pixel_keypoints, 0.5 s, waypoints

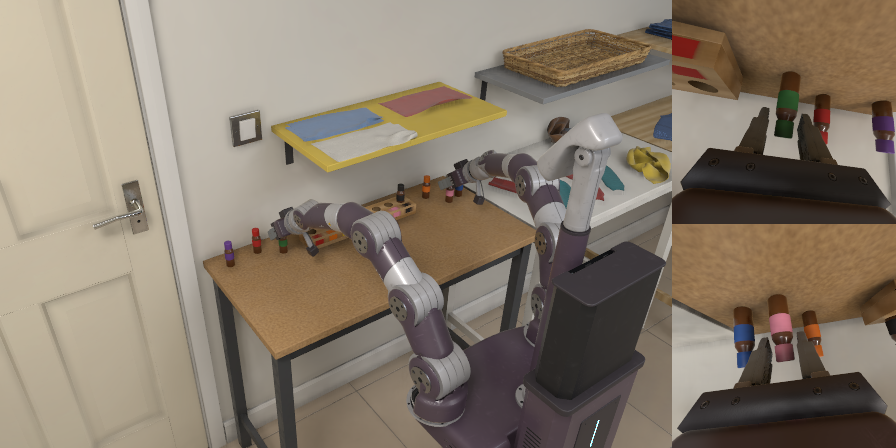R 360 -132 1974, -41 19 89, -84 31 -45, 36. L -160 23 1750, -41 21 89, -84 31 -46, 41. Base. Camera 1027, -2 -84 -54

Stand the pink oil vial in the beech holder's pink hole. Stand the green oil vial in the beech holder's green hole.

R632423500615435499604440501 L458497500435514501452507499 B500500500
